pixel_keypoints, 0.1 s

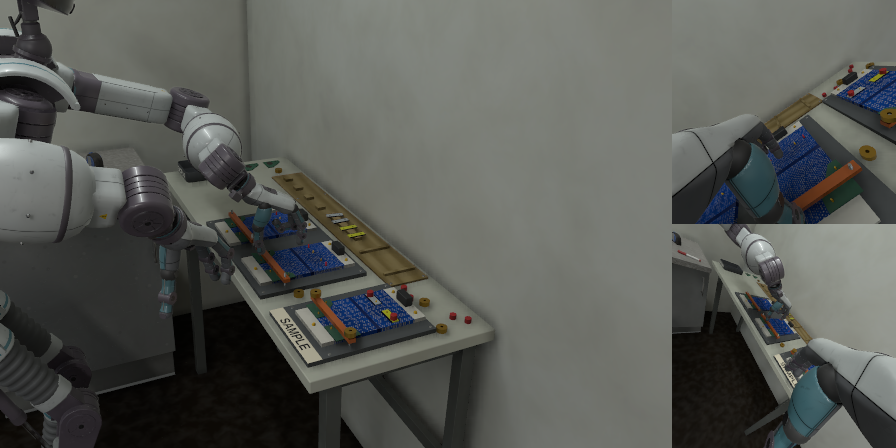R -256 119 1219, -2 90 43, 49 -36 79, 119, tips 21 -14 152, 30 130 154, 6 130 155. L -136 47 1698, 7 89 44, -92 22 -32, 55, tips 21 -4 153, 21 -105 154, 9 -54 93. Base. Camera 824, 2 -91 -42

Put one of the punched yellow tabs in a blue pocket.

R353508500t500500500i500500500m500500500 L448458509440527511464520505t501490496i502510486m499500500 B500500500
